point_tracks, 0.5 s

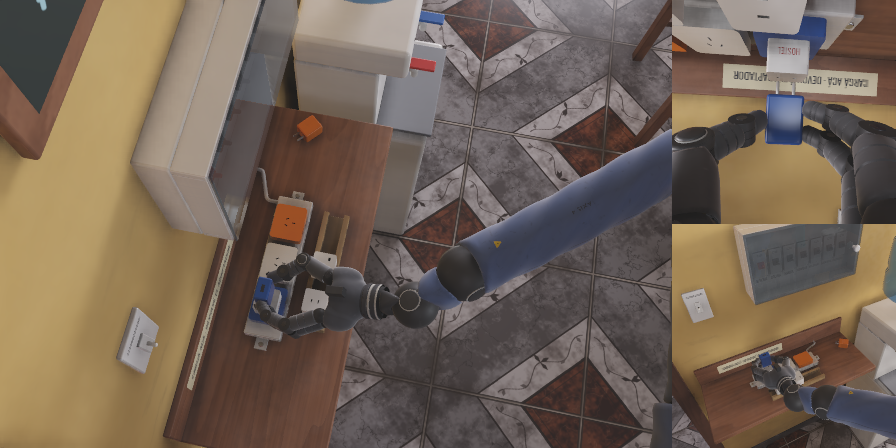R -112 123 1243, -92 -3 39, -19 92 -36, 36, tips 0 -29 176, 15 29 177, -15 29 178. Base. Camera 2210, -1 -36 -93
0: (334.0, 297.3, 1.196)
1: (275.6, 277.5, 1.253)
2: (268.8, 307.1, 1.233)
3: (0.000, -0.029, 0.176)
4: (0.015, 0.029, 0.177)
5: (-0.015, 0.029, 0.178)
base: (0.000, 0.000, 0.000)

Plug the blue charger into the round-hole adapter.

0: (334.0, 297.4, 1.204)
1: (274.7, 282.7, 1.258)
2: (270.1, 304.2, 1.243)
3: (0.000, -0.003, 0.165)
4: (0.015, 0.007, 0.170)
5: (-0.015, 0.006, 0.170)
